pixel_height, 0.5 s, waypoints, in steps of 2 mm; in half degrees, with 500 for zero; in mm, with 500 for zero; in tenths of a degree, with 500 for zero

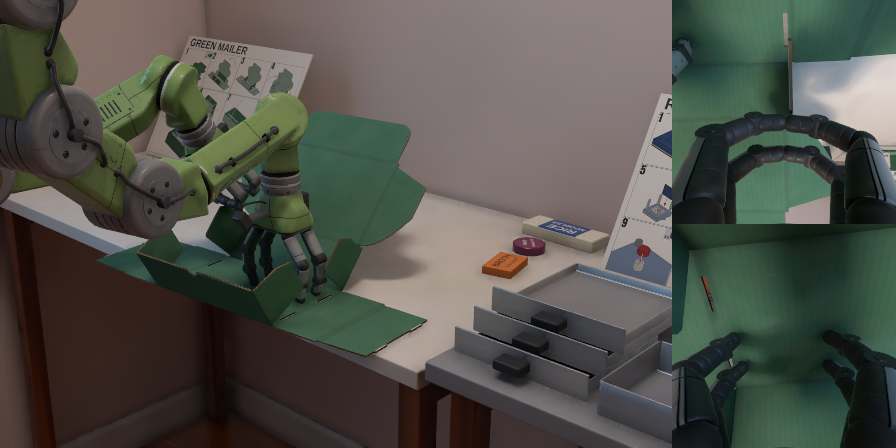R -84 576 1390, 1 100 1, -73 0 68, 84, tips 18 -52 147, 18 48 147, -18 52 147, -18 -49 147. L -165 496 1555, 36 85 38, -73 0 69, 0, tips 18 7 126, 18 -5 128, -18 -6 129, -18 6 129. Base. Camera 1373, 0 33 95, 100 1 0

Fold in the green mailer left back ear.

R282289393499500501501t500500500i500501501m500499499r500505501 L226214430504500496500t501488490i500521480m500522478r500478478 B500500500
